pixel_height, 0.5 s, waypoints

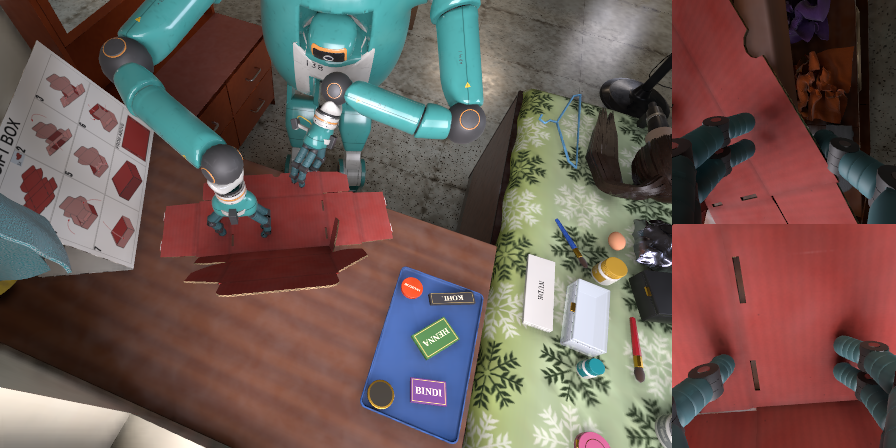R -165 777 435, 1 100 0, 100 -1 10, 77, tips 0 -48 145, 12 46 146, -12 47 146. L -29 788 603, -29 85 -45, 47 53 71, 45, tips 0 32 145, 12 -30 147, -12 -30 147. Base. Camera 796, 5 86 51, 100 -6 0

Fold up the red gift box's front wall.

R241231007500500502485t500502501i500490500m500498501 L306173050498497502489t500500500i500501500m500501500 B500500500
